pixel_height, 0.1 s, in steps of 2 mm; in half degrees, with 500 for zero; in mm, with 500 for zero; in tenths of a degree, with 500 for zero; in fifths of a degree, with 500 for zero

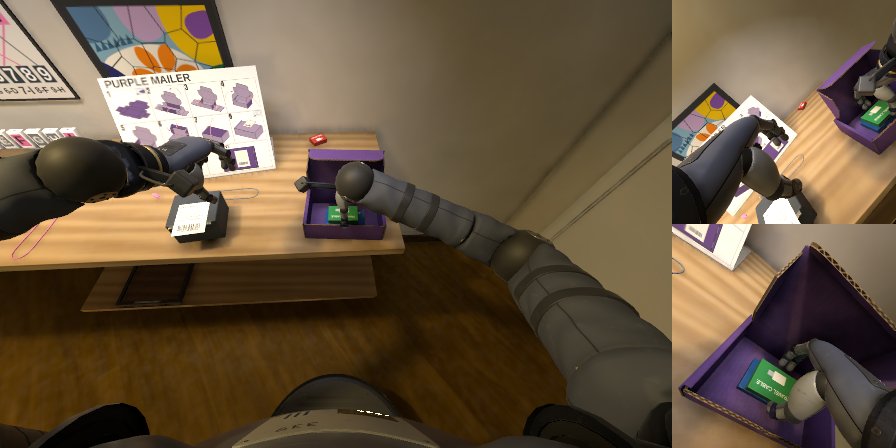R 23 510 448, 0 100 0, 3 0 100, 57, tips 15 11 124, 24 82 126, 6 83 126, -10 42 60, -22 40 55. L -232 343 376, 8 95 30, -25 31 -92, 61, tips 15 -9 125, 24 -84 125, 6 -85 125, -10 -40 66, -21 -39 60. Base. Head 0 52. Camera 1360, 0 79 62, 100 0 0

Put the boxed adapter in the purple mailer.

R344204437500500500501t500501500i500501500m500500500r500499504l500500502 L219180509500500500501t500500500i500500500m500500500r500500500l500500500 B500500500 E499500
